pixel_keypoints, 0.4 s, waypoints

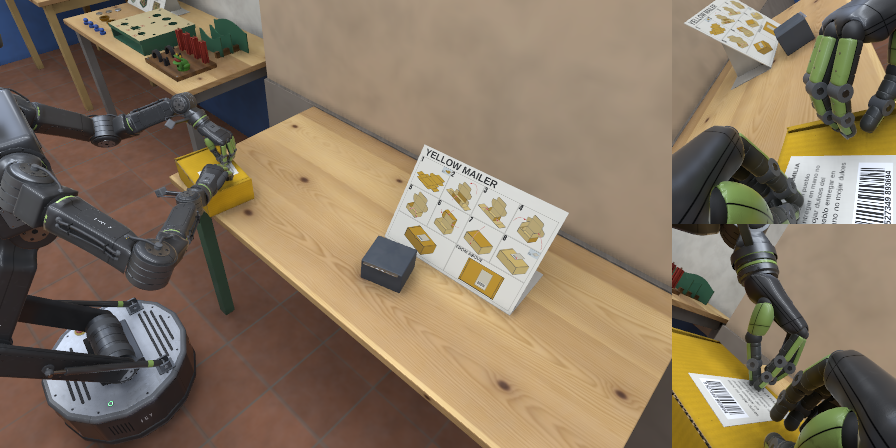R -373 -132 1459, 7 12 99, 23 -97 10, 10, tips 16 38 123, 21 62 125, 4 63 126, -12 63 122, -28 65 109. L -371 -203 1534, 14 82 56, -90 -14 42, 0, tips 15 -44 123, 22 -51 126, 4 -48 124, -13 -51 121, -27 -53 109. Base. Camera 1808, 0 -72 -69

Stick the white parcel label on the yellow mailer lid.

R368425504380448503384428504t497486503i500500500 L378359499385409501392410498t502487495i498510496m500502499r500499500l500500500 B500500500
